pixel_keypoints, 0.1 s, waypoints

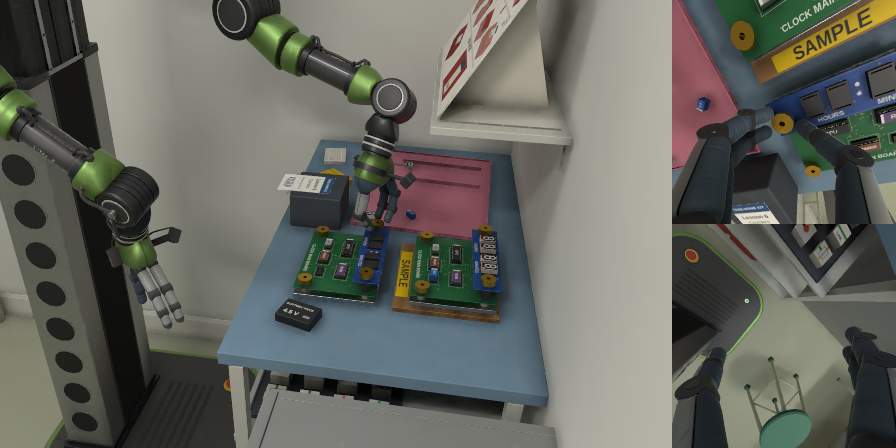R -326 149 1154, 22 91 34, 60 15 -79, 126, tips 0 -75 146, 12 74 147, -12 74 147. L 80 -9 1251, 9 79 61, -64 51 -58, 25, tips 0 22 145, 12 -20 147, -12 -20 147. Base. Camera 1503, 2 -86 -51

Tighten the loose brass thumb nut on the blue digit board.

R299532500i500500500m500500500 L536415500533500501546483500t500500500i500501499m500500500 B500500500
